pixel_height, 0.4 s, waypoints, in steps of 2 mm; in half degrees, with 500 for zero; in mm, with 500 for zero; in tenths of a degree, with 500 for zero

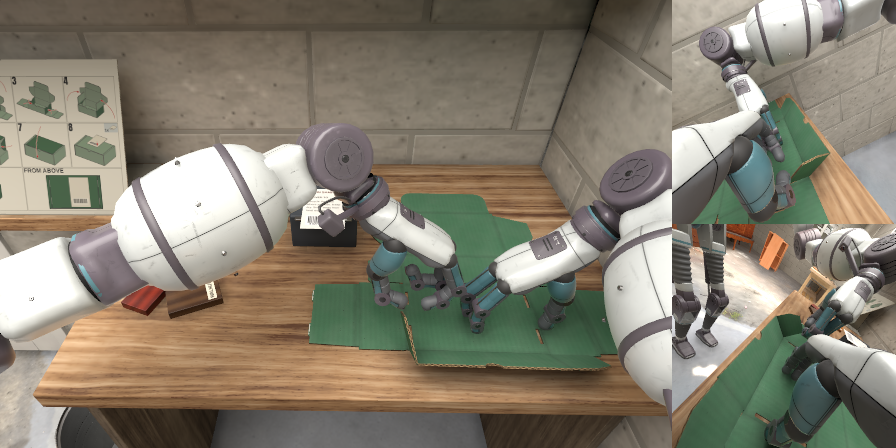R 261 536 404, 0 100 1, -100 0 2, 83, tips 22 6 153, 30 110 154, 6 109 154. L 108 497 399, 0 99 -17, -100 0 3, 7, tips 24 -38 133, 27 -77 135, 9 -54 92. Base. Camera 1379, -1 65 76, 100 1 0

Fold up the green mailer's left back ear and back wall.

R508324414500501496499t499501500i499499500m499501501 L402283443507500494508t500506501i499494500m500500501 B500500500
